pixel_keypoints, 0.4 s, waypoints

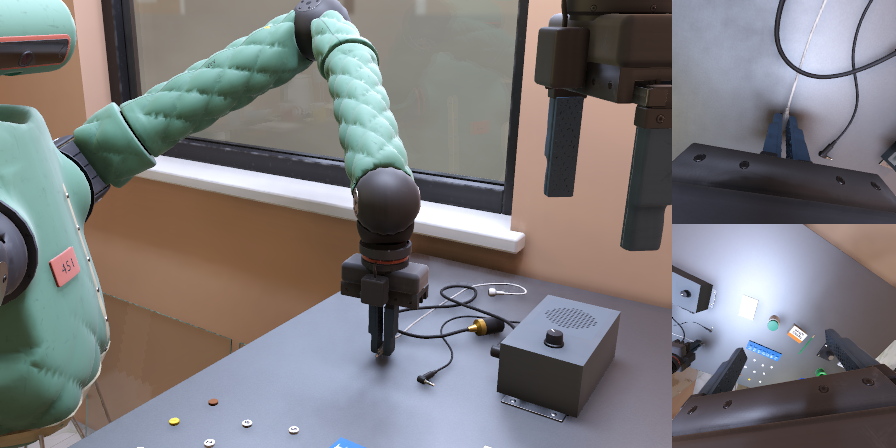R 175 -15 450, 0 95 30, 8 30 -95, 110. L 66 168 937, 0 95 31, 90 14 -42, 7. Camera 1361, 0 -95 -30

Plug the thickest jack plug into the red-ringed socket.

R779188502718431501807510502 L546569483551691486537688481
